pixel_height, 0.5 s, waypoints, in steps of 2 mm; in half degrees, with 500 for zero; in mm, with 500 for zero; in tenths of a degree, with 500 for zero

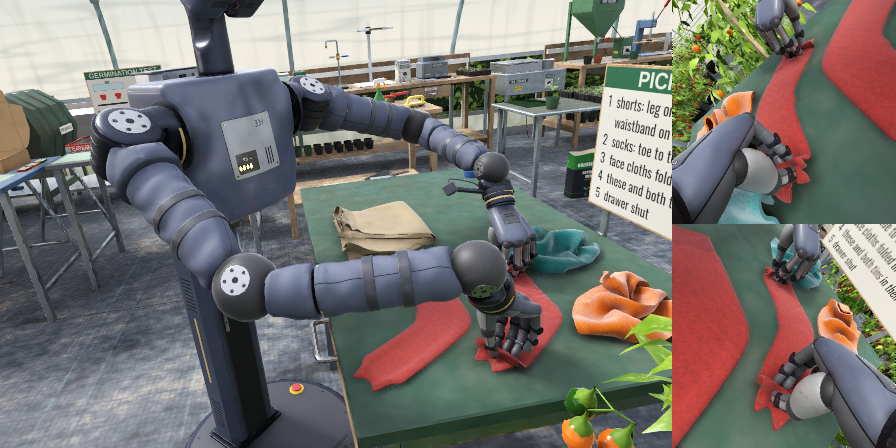R 221 480 590, 0 100 0, 71 0 71, 9, tips 15 35 125, 21 59 126, 4 59 126, -13 52 122, -28 58 109. L 312 480 827, 0 100 0, -14 0 99, 3, tips 15 -35 125, 21 -51 126, 4 -55 125, -12 -53 122, -28 -56 109. Base. Camera 1317, -3 38 92, 100 9 0

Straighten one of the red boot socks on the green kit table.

R498345417500500500491t500511500i500488498m500489499r500495499l500492500 L503272417500500500497t502480494i500509497m500507498r500505499l500507500 B500500500
